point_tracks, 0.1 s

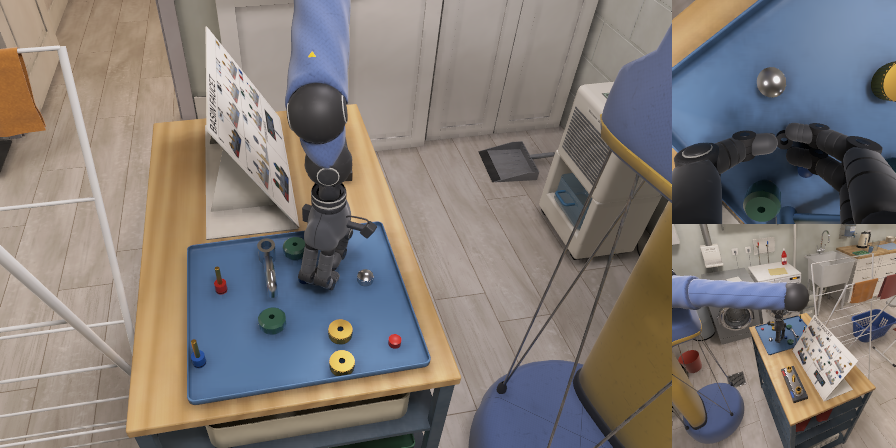R -13 93 1103, 0 72 69, -42 62 -66, 9, tips 0 -19 159, 15 11 161, -15 14 160. Camera 837, 0 -73 -69
0: (328.1, 226.5, 1.021)
1: (331.7, 266.5, 1.113)
2: (325.1, 276.8, 1.094)
3: (0.000, -0.019, 0.159)
4: (0.015, 0.011, 0.161)
5: (-0.015, 0.014, 0.160)

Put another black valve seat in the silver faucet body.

0: (328.4, 226.3, 1.021)
1: (330.9, 267.9, 1.110)
2: (326.4, 275.0, 1.097)
3: (0.000, -0.015, 0.157)
4: (0.015, 0.010, 0.159)
5: (-0.015, 0.011, 0.159)
